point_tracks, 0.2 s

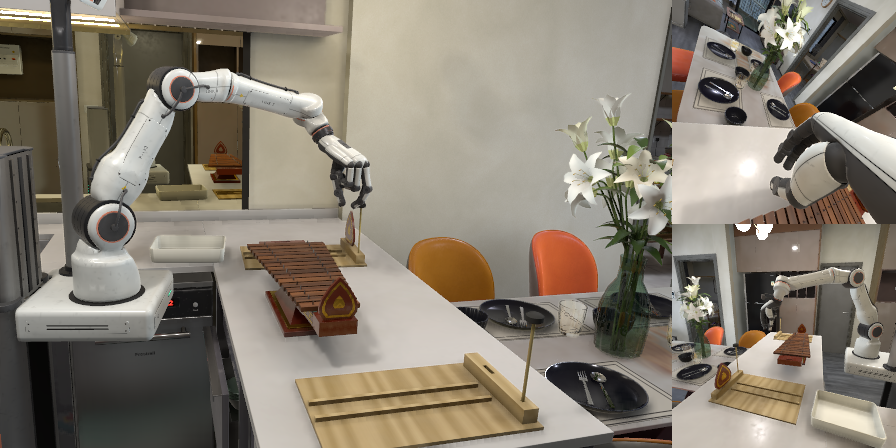R 39 -68 1639, -4 98 20, 92 11 -39, 22, tips 21 45 177, 34 88 178, 9 88 178, -14 57 94, -31 55 84. Base. Camera 589, 5 -97 -24
0: (349.8, 158.8, 1.614)
1: (341.6, 199.1, 1.647)
2: (354.8, 200.5, 1.631)
3: (0.021, 0.045, 0.177)
4: (0.034, 0.088, 0.178)
5: (0.009, 0.088, 0.178)
6: (-0.014, 0.057, 0.094)
7: (-0.031, 0.055, 0.084)
base: (0.000, 0.000, 0.000)

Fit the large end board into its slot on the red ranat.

0: (348.7, 157.7, 1.666)
1: (342.5, 197.0, 1.700)
2: (355.8, 197.6, 1.687)
3: (0.022, 0.045, 0.177)
7: (-0.030, 0.055, 0.084)
